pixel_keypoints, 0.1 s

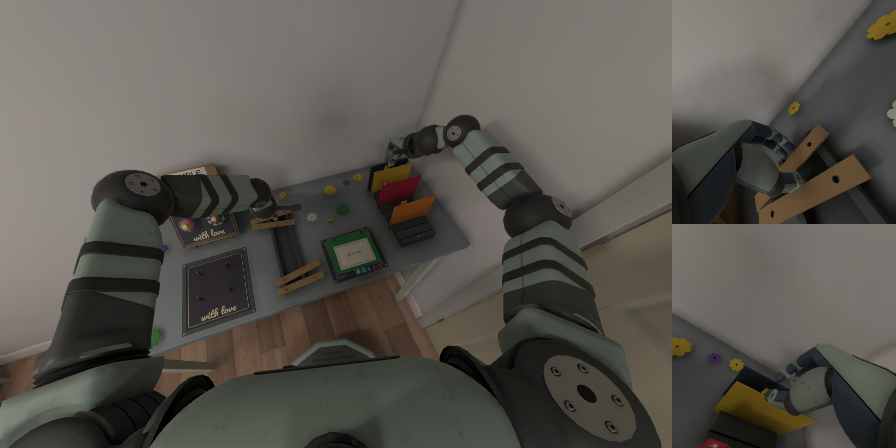R 168 -201 747, -21 48 85, -9 -88 47, 5, tips 13 27 104, 13 52 106, 5 37 62, -8 34 55. L -212 -34 802, 0 53 85, 37 79 -49, 28, tips 12 -19 105, 20 -60 106, 5 -59 106, -9 -34 56. Base. Head -6 57. Camera 683, 0 -54 -84

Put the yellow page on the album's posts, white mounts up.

R568360500552408503550403497t500500499i500500500m500499500r500500500 L429451504441495501436475507t500501500i500500500m500500500r500500500
